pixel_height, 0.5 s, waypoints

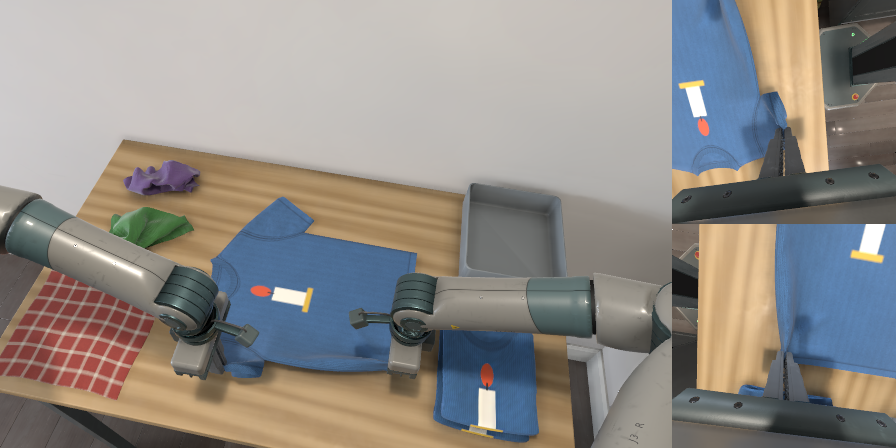R 136 920 333, 0 100 0, 18 0 98, 4. L -189 878 315, 0 100 0, -18 0 -98, 4. Base. Camera 961, 2 81 58, 100 -2 0

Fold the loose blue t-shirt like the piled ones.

R398361109500500500498 L207341180499500500498 B500500500
